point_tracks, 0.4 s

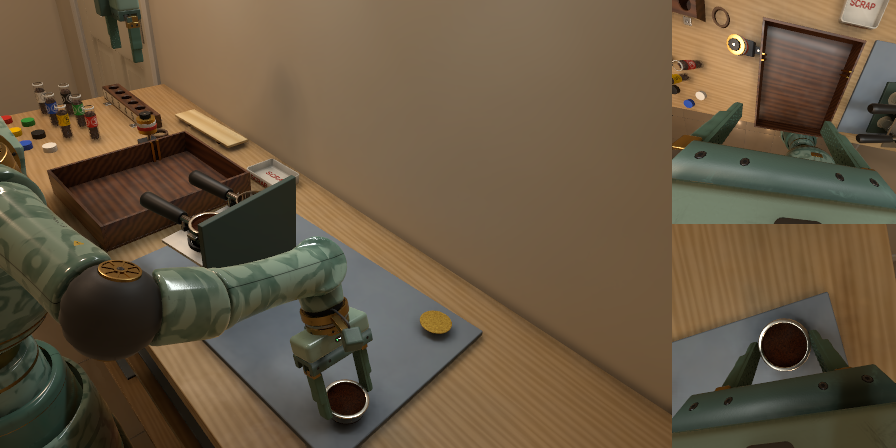R 14 256 785, 21 93 29, -77 34 -54, 69. L -466 -388 1168, -5 82 57, 65 46 -61, 110. Base. Camera 694, 4 -82 -56
0: (327.2, 323.9, 0.750)
1: (366.4, 379.6, 0.809)
2: (321.4, 410.4, 0.760)
10: (115.3, -9.6, 1.100)
11: (137.6, 56.1, 1.128)
12: (114.1, 41.2, 1.207)
base: (0.000, 0.000, 0.000)

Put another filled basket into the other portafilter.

0: (327.4, 313.6, 0.739)
1: (363.8, 373.1, 0.793)
2: (325.5, 398.9, 0.753)
10: (115.2, -9.6, 1.100)
11: (137.5, 56.1, 1.128)
12: (114.0, 41.2, 1.207)
